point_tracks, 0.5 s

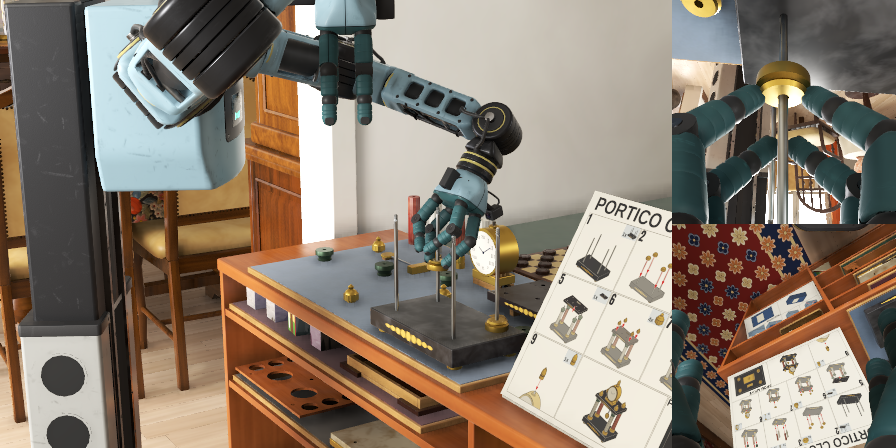R 13 -133 1238, 2 97 25, 1 -25 97, 112, tips 19 -66 131, 19 66 131, -19 66 131, -19 -66 131. L 149 42 1720, -47 87 -16, 60 18 -78, 21, tips 18 18 131, 19 -19 132, -19 -10 129, -19 9 129. Base. Camera 603, -2 -97 -25
0: (344.1, -8.0, 1.208)
1: (346.1, 111.7, 1.174)
2: (346.5, 94.5, 1.302)
3: (0.019, -0.066, 0.131)
4: (0.019, 0.066, 0.131)
5: (-0.019, 0.066, 0.131)
6: (-0.019, -0.066, 0.131)
10: (467.2, 183.4, 1.739)
11: (440.8, 253.4, 1.704)
12: (422.9, 247.9, 1.737)
13: (0.018, 0.018, 0.131)
14: (0.019, -0.019, 0.132)
15: (-0.019, -0.010, 0.129)
16: (-0.019, 0.009, 0.129)
base: (0.000, 0.000, 0.000)

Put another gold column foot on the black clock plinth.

0: (344.1, -7.9, 1.208)
1: (346.0, 111.9, 1.174)
2: (346.4, 94.5, 1.302)
10: (466.9, 214.6, 1.752)
11: (437.3, 283.7, 1.723)
12: (426.0, 279.8, 1.743)
13: (0.018, 0.012, 0.129)
14: (0.018, -0.009, 0.128)
